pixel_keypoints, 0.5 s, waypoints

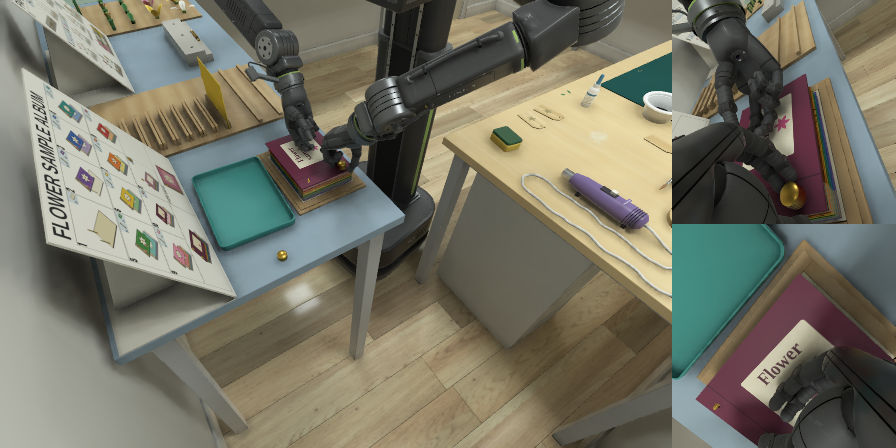R -59 -174 773, 48 79 -37, -12 48 87, 18, tips 13 24 105, 20 55 105, 5 54 106, -8 34 56, -18 33 50. L 14 -125 765, 0 65 76, 83 42 -36, 27, tips 12 -20 104, 20 -60 106, 6 -59 105, -8 -33 55, -18 -32 50. Base. Camera 1368, 1 -64 -77

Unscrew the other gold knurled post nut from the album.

R447322505472367501471388507t500500500i500500499m500509501r500500500l499500500 L504335500501418498506401505t500495500i500507500m500505500r500500500l500500500 B500500500
